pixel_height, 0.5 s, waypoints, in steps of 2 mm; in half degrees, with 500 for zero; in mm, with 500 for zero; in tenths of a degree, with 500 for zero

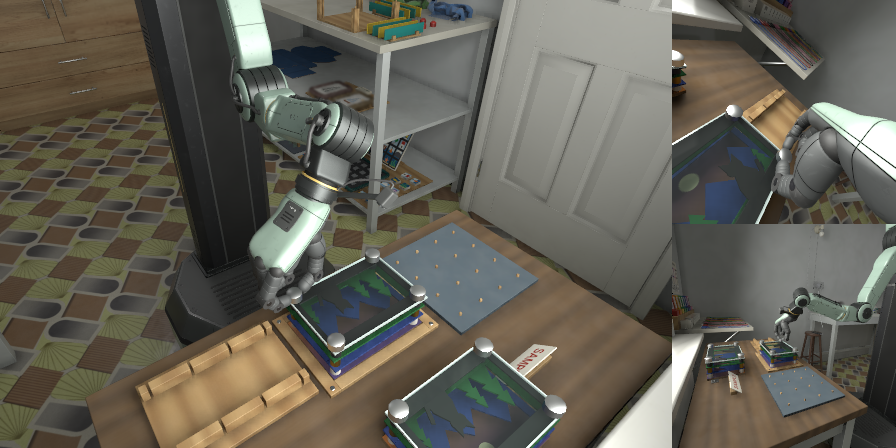R -63 513 478, 0 100 1, -71 0 -70, 9, tips 21 37 129, 25 75 131, 8 54 83, -13 51 74. Base. Camera 1304, 0 61 79, 100 -1 0

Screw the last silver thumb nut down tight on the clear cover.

R293296395500500500504t494498500i506503500m500500499r500500500
